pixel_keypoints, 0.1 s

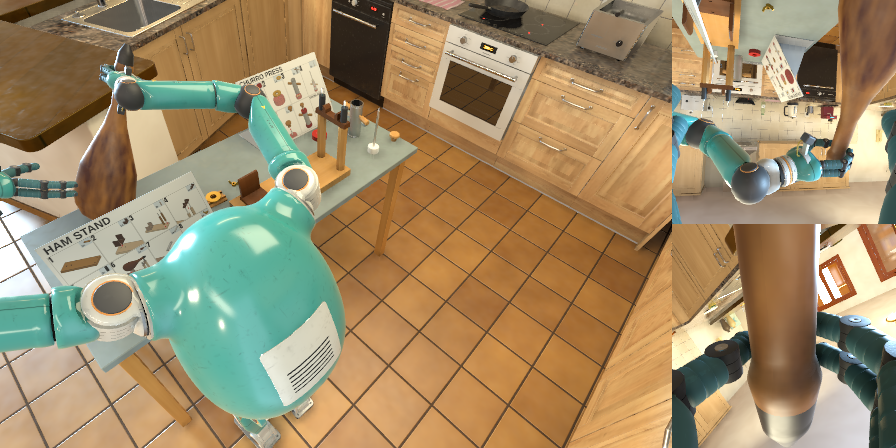R -629 -438 1104, -49 -50 72, -80 -7 -60, 33, tips 0 -25 145, 12 24 146, -12 26 147. L -687 -111 902, 43 -22 88, -85 -41 32, 126, tips 0 75 146, 12 -74 147, -12 -74 147. Base. Camera 1788, 5 -66 -75

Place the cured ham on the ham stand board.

R290292493287277481273273485t500523491i500482493m500481494 L155439499t500500500i500500500m500501500 B500500500
